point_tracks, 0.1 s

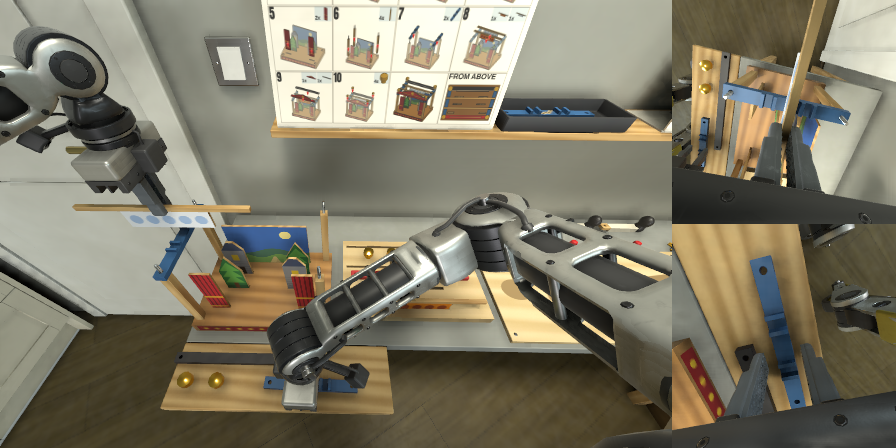R -49 290 479, 0 68 73, -4 73 -68, 34. L -294 -31 433, 1 68 73, 1 -73 68, 7. Base. Head -7 47. Camera 593, 0 -68 -73
0: (302.5, 360.7, 0.392)
1: (309.8, 363.7, 0.498)
2: (306.7, 397.1, 0.461)
10: (113.9, 138.5, 0.345)
11: (163.0, 199.1, 0.443)
12: (155.3, 210.1, 0.424)
base: (0.000, 0.000, 0.000)
head: (-0.121, 0.821)

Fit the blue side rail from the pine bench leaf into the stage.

0: (303.1, 361.4, 0.397)
1: (310.1, 364.2, 0.504)
2: (307.0, 397.2, 0.467)
10: (113.9, 138.5, 0.345)
11: (162.0, 200.5, 0.440)
12: (156.4, 208.7, 0.426)
